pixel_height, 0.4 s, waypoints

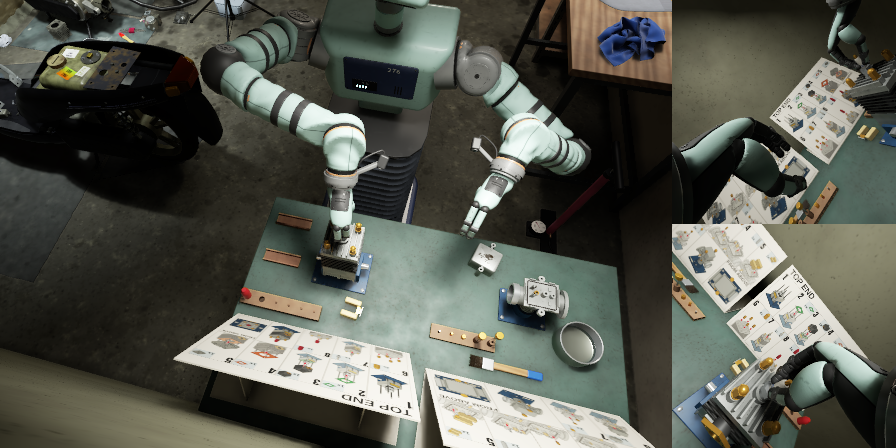R 7 749 374, 1 100 1, -15 1 -99, 3, tips 13 30 104, 19 45 105, 5 45 106. L 263 727 373, -22 90 -37, 46 43 78, 37, tips 12 -14 105, 17 -64 105, 4 -64 106. Base. Camera 969, -1 89 46, 100 1 0

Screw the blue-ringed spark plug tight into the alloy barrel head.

R342230220500602502497t500506498i500497499m500496498 L468225242500500500499t500500500i500500500m500500500
